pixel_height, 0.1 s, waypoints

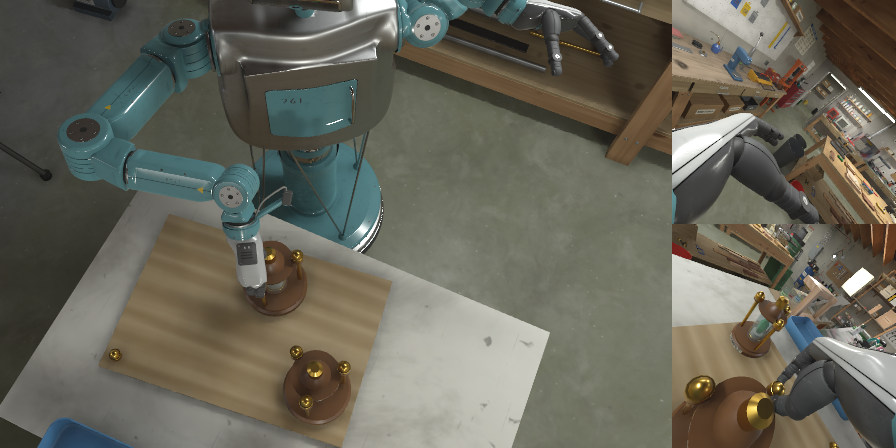R -141 1267 454, 0 100 0, 8 0 -100, 11, tips 14 28 125, 16 63 126, 7 45 63. L 410 937 720, 37 15 -92, -89 -23 -40, 96, tips 15 12 123, 21 -106 124, 4 -106 125. Camera 1437, 0 91 42, 100 0 0

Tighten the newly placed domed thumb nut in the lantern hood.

R258283170500486500502t500498500i500503500m500499500 L583062499500498500500
